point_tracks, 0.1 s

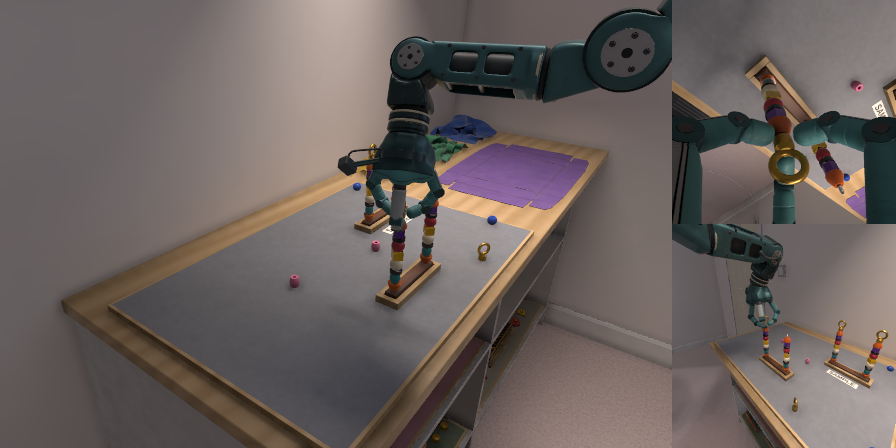R 106 -7 793, 3 79 62, 25 -60 76, 20, tips 0 -18 136, 15 9 136, -16 9 136. Base. Camera 510, 2 -90 -44
0: (404.0, 154.8, 0.719)
1: (397.7, 225.8, 0.778)
2: (401.3, 211.5, 0.808)
3: (0.000, -0.018, 0.136)
4: (0.015, 0.009, 0.136)
5: (-0.016, 0.009, 0.136)
base: (0.000, 0.000, 0.000)

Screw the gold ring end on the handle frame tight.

0: (411.7, 155.2, 0.718)
1: (403.0, 225.7, 0.778)
2: (394.8, 210.8, 0.808)
5: (-0.016, 0.009, 0.137)
